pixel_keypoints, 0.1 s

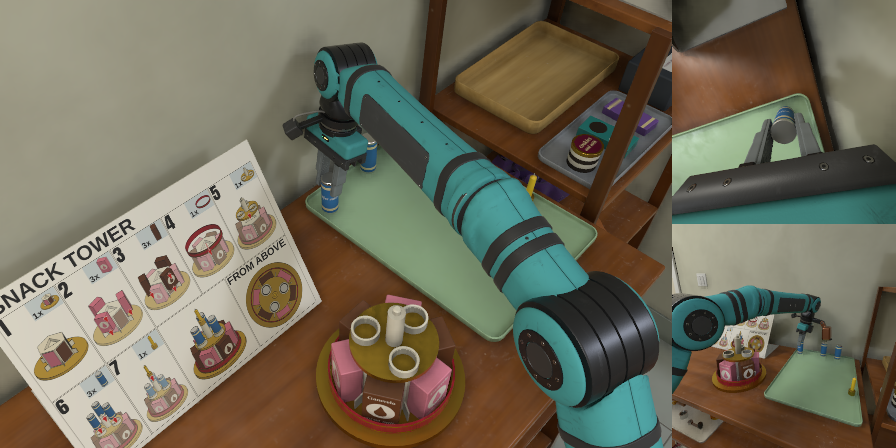R -12 -72 1197, -12 74 66, -64 -57 52, 30. Camera 918, -1 -66 -75

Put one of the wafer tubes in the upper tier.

R501338482500434485484413483
